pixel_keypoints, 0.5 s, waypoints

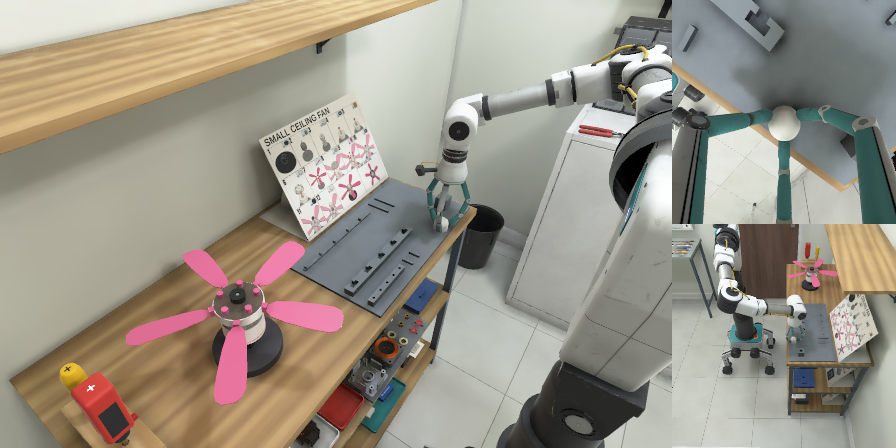R 294 -5 1166, 0 79 61, 45 -55 71, 33, tips 0 -22 199, 20 12 199, -21 12 199. Base. Camera 1544, 0 -79 -61

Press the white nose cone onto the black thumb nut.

R611430481602492487605480478t500513496i482489494m517489494 B500500500
